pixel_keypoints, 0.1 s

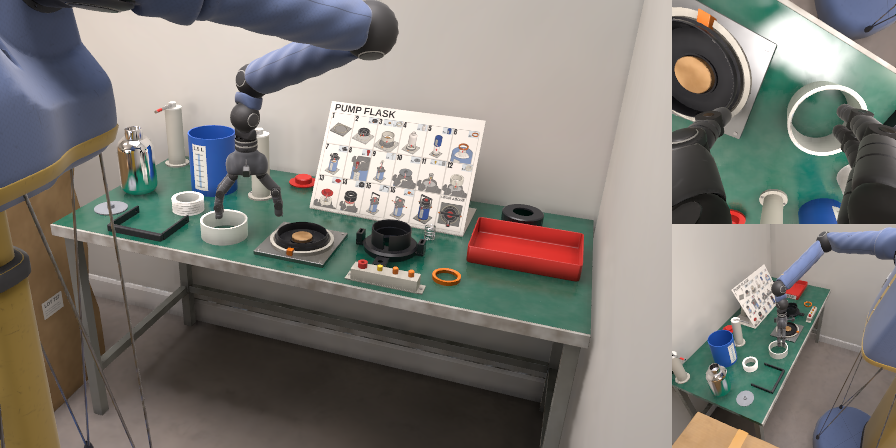R -240 -39 1832, -2 90 43, -100 0 -4, 140, tips 0 -82 176, 15 80 179, -15 81 178. Base. Camera 846, 2 -90 -43

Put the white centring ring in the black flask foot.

R395413505425473508368475502t500500500i500500500m500499501
